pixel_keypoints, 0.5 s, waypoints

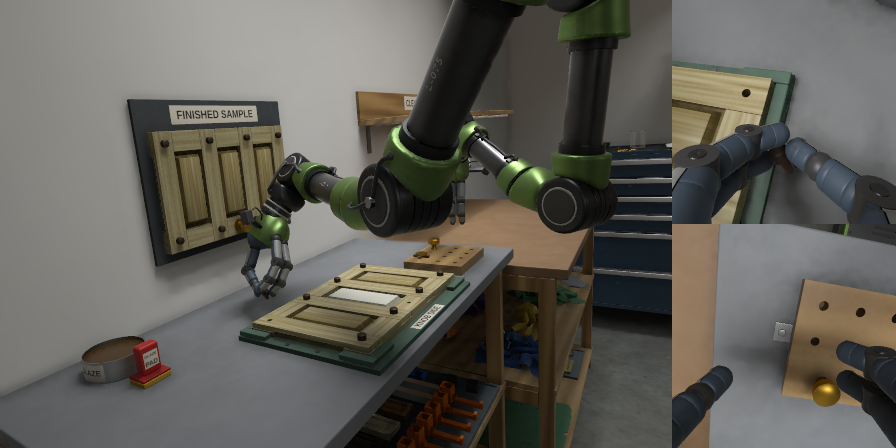R 315 -24 1165, 8 98 19, -32 20 -93, 73, tips 0 -46 145, 12 45 147, -12 45 147. L -136 118 848, -2 89 -45, -86 22 46, 2, tips 0 10 145, 12 -5 145, -12 -14 147. Base. Camera 320, -9 -98 -19

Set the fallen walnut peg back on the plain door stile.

R619415500622480503619491497t500500500i500500500m500500500 L431509493423591472429587476t500497499i500501500m500509497 B500500500
